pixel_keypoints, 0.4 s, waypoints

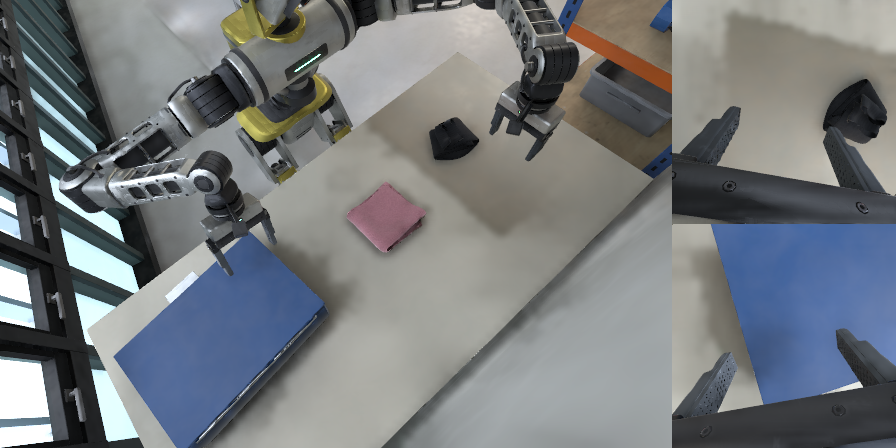R -181 62 802, 18 73 66, -73 55 -40, 102. L 380 -178 816, 10 42 90, -64 -67 38, 85. Base. Camera 883, -11 -42 -90

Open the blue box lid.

R297506494362531483313594500 L695317500655355500695397500 B500500500
